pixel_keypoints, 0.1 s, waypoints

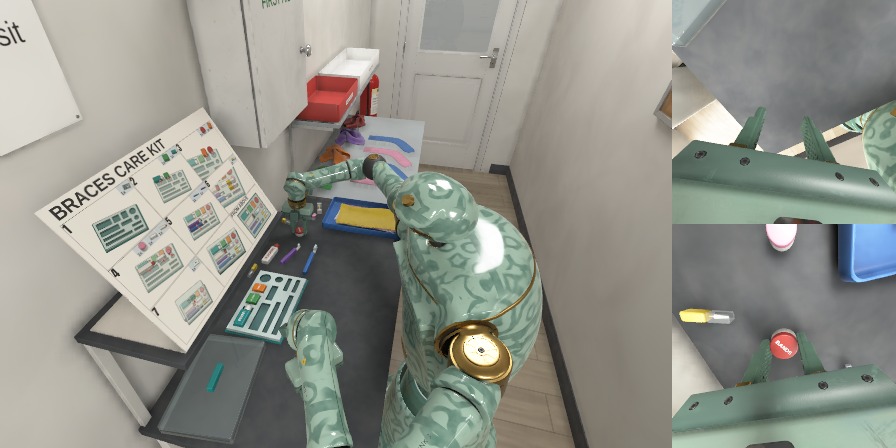R -144 24 1409, 0 80 60, 97 14 -19, 35. L -42 362 788, 1 79 62, 85 -34 41, 50. Base. Camera 887, 0 -80 -60

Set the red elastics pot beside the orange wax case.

R461470499456506500469509500 L477698500 B500500500
